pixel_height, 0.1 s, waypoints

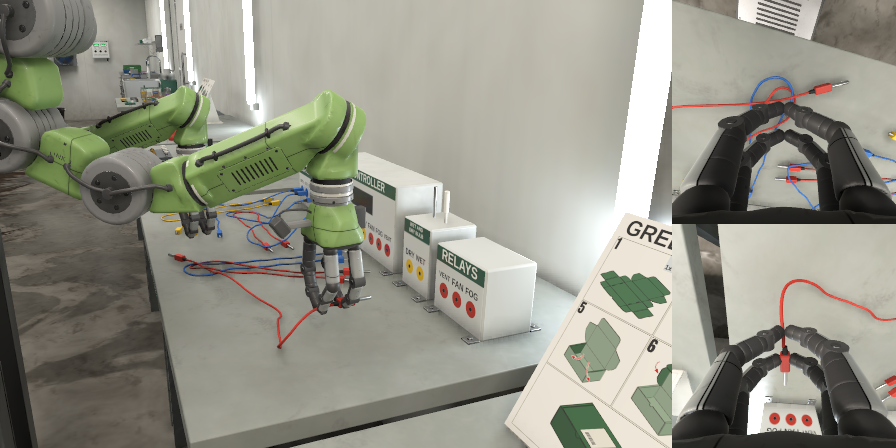R -6 349 779, 0 100 1, -49 -1 87, 0, tips 18 -6 147, 18 9 148, -18 12 146, -18 -10 146. L -293 368 1180, 1 100 1, -55 0 84, 0, tips 18 6 146, 18 -7 146, -18 -6 146, -18 7 146. Base. Camera 454, 0 29 96, 100 0 0

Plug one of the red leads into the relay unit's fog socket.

R338315104498516500500t500523487i500466479m500470484r500527486 L177243062499495501500t500497499i500503499m500504499r500497499 B500500500
